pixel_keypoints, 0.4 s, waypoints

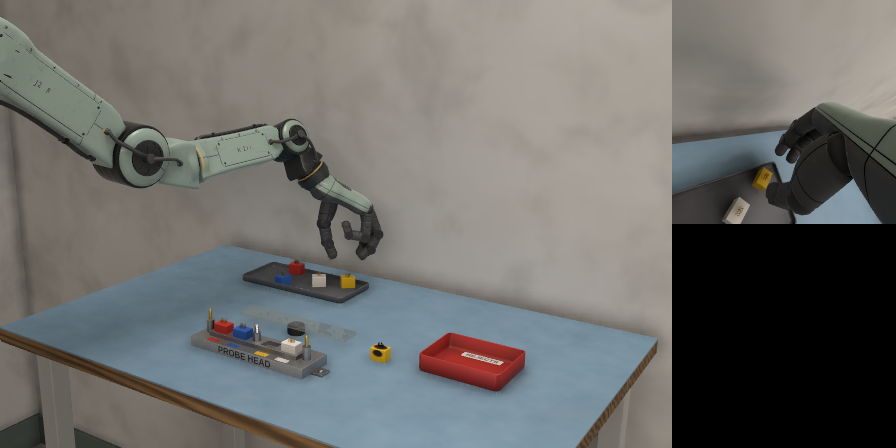R 23 53 1705, 0 96 27, 99 -4 15, 39, tips 19 27 148, 31 85 150, 8 85 149, -14 48 79. Camera 592, 0 -96 -27

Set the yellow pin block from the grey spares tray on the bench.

R512488509497573509525572509t500500500m500500500r500500500
